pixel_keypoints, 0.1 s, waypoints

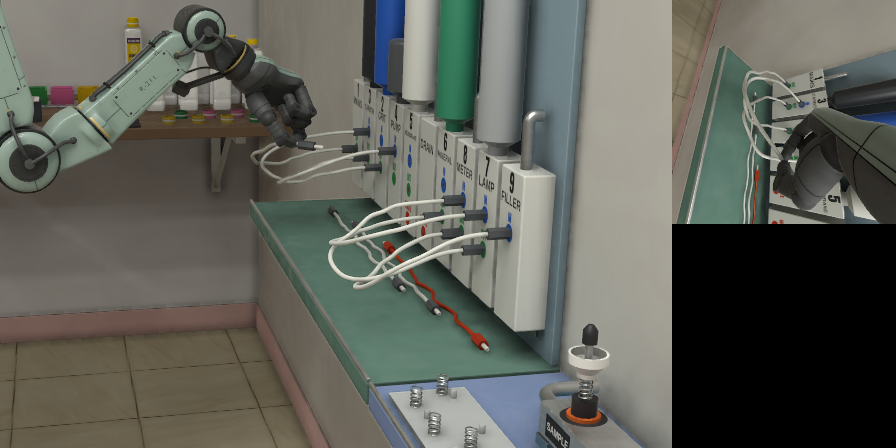R -63 -133 1898, 49 87 -3, 46 -23 86, 0, tips 22 45 130, 26 64 131, 8 54 76, -13 51 67. Camera 552, 2 -96 -26

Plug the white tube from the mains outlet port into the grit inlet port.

R435284508468375511472372511t501509495i501491495m500500501r500499501
